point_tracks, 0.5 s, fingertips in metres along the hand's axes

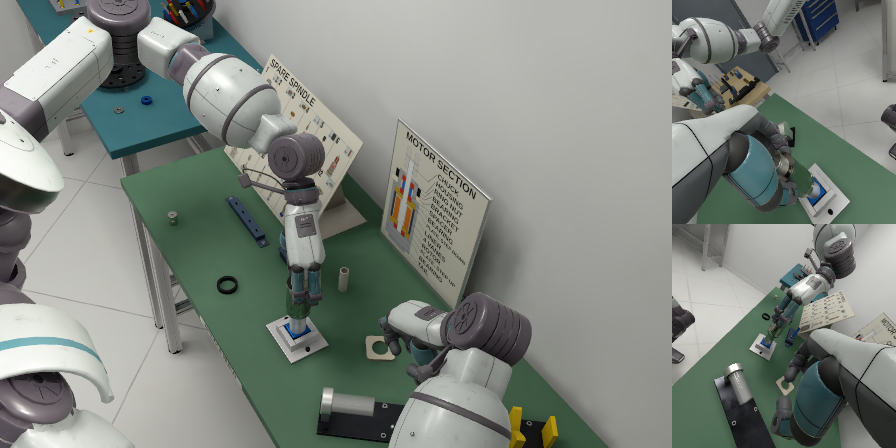R 115 232 1093, -7 70 71, -50 -64 59, 12, tips 24 35 133, 26 81 135, 9 55 93. L -71 117 1257, -7 71 70, -31 -68 67, 41, tips 22 -27 153, 33 -88 154, 9 -89 154. Base. Camera 1143, 7 -71 -70
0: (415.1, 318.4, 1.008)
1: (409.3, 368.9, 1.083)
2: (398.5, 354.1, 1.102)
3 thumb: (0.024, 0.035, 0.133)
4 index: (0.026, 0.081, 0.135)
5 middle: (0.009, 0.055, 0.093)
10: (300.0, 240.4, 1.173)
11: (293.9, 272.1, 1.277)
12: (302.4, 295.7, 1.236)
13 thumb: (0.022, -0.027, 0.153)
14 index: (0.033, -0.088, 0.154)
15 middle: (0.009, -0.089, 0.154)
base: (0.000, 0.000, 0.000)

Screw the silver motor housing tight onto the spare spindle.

0: (415.0, 318.8, 1.007)
1: (409.2, 369.2, 1.083)
2: (398.3, 354.4, 1.102)
3 thumb: (0.024, 0.034, 0.133)
5 middle: (0.009, 0.055, 0.092)
10: (300.2, 240.1, 1.172)
11: (296.8, 274.3, 1.272)
12: (299.1, 292.8, 1.239)
13 thumb: (0.022, -0.041, 0.150)
14 index: (0.033, -0.082, 0.153)
15 middle: (0.009, -0.083, 0.153)
